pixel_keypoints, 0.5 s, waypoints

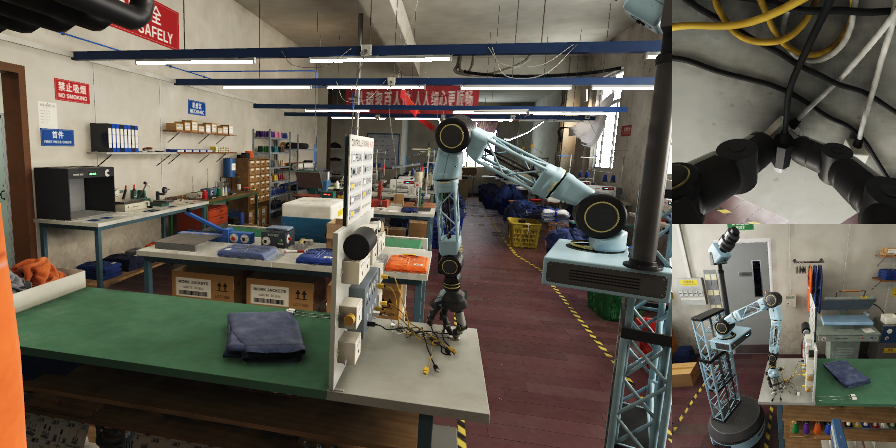R 441 405 1811, 9 96 28, -41 -22 88, 9, tips 0 -18 175, 30 110 169, 0 14 176, -30 109 168. Base. Camera 702, 3 -99 -15

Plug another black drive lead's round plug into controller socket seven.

R614609499616654501614651496t500520491i500490506m500471485r500486508 B500500500
